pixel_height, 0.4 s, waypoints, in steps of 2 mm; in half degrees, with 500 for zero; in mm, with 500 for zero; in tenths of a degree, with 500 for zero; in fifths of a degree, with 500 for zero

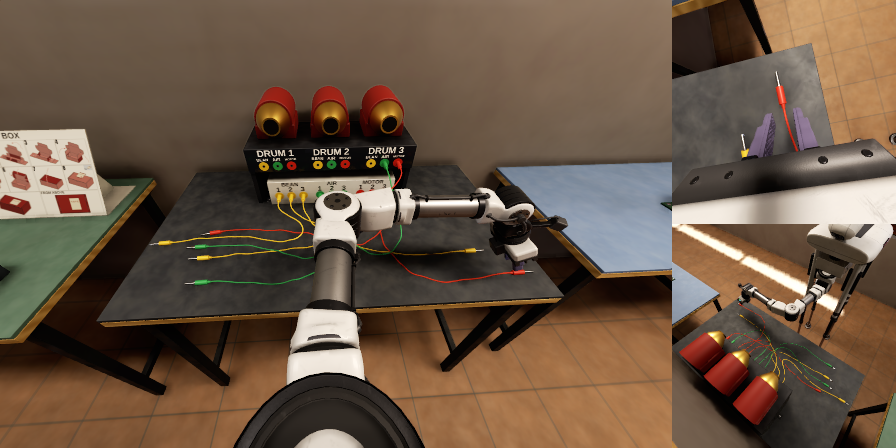R 472 512 391, 49 87 2, 6 -1 -100, 27. Base. Head -4 44. Camera 1378, 0 69 72, 100 0 0

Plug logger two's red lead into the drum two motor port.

R517269408500499500500 B500500500
